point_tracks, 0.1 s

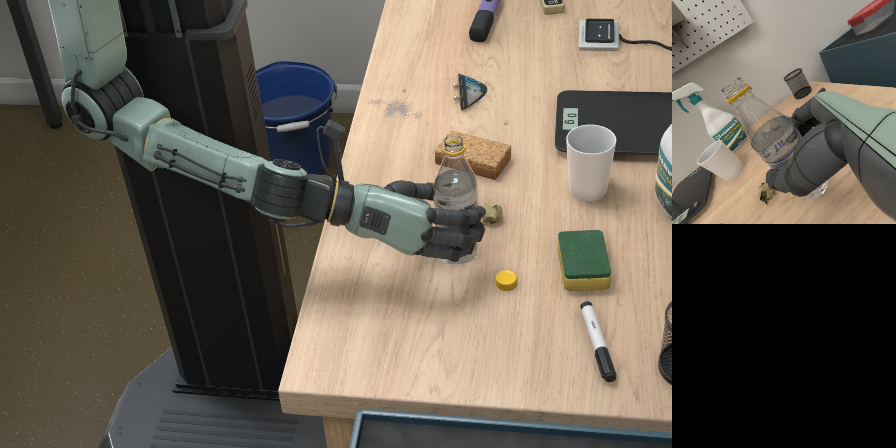R 178 -27 1624, 79 -10 60, 56 50 -66, 50, tips 20 23 148, 27 90 150, 5 94 149, -16 94 145. Camera 1153, -10 -75 -66
0: (394.8, 212.7, 1.553)
1: (442.7, 192.8, 1.648)
2: (473.4, 216.6, 1.601)
3: (0.020, 0.023, 0.148)
4: (0.027, 0.090, 0.150)
5: (0.005, 0.094, 0.149)
6: (-0.016, 0.094, 0.145)

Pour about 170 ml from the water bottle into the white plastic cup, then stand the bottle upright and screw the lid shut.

0: (393.8, 209.8, 1.548)
1: (445.0, 192.4, 1.638)
2: (469.3, 211.2, 1.601)
3: (0.022, 0.053, 0.141)
4: (0.026, 0.071, 0.146)
5: (0.005, 0.085, 0.148)
6: (-0.016, 0.091, 0.145)
